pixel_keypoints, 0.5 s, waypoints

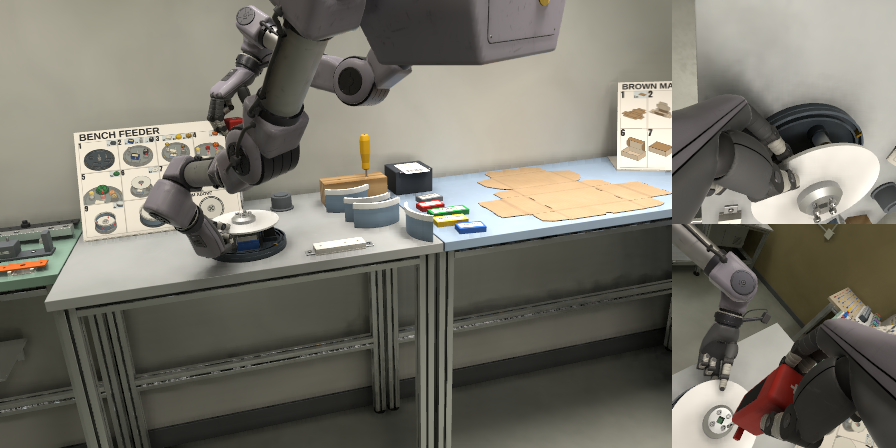R -235 -219 1288, 5 94 33, -83 23 -51, 35, tips 16 19 124, 22 69 126, 5 69 125, -12 43 55, -28 40 51. L -256 18 1289, 44 -21 87, 0 -97 -23, 2, tips 15 -37 125, 21 -54 126, 5 -54 126, -11 -40 66, -27 -38 60. Base. Camera 503, -6 -94 -34

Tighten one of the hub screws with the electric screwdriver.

R394282500408360498392364503t504541484i498478492m500480492r500499500l500500500 L355529500389506501389515500t503474489i499510496m500511494r500500495l500500497 B500500500
